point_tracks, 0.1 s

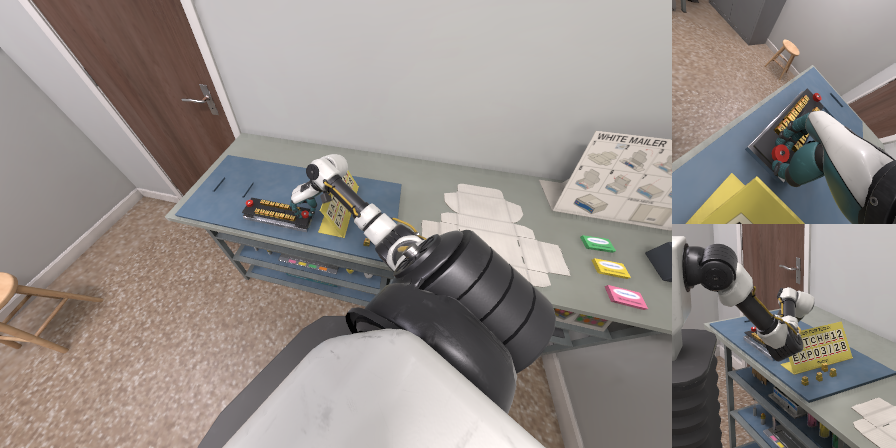R -112 -38 818, 1 61 79, -100 0 1, 20, tips 14 29 124, 24 64 126, 6 64 125, -10 40 60, -21 40 54. Base. Head -46 53. Camera 1548, 0 -60 -80
0: (300.0, 188.5, 0.723)
1: (309.8, 212.5, 0.818)
2: (298.9, 212.5, 0.818)
3: (0.014, 0.029, 0.124)
4: (0.024, 0.064, 0.126)
5: (0.006, 0.064, 0.125)
6: (-0.010, 0.040, 0.060)
7: (-0.021, 0.040, 0.054)
base: (0.000, 0.000, 0.000)
head: (-0.800, 0.921)

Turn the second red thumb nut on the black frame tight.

0: (300.1, 188.6, 0.722)
1: (307.0, 213.9, 0.814)
2: (301.3, 211.4, 0.821)
3: (0.017, 0.042, 0.120)
4: (0.022, 0.056, 0.123)
5: (0.006, 0.057, 0.122)
6: (-0.010, 0.041, 0.058)
7: (-0.021, 0.041, 0.053)
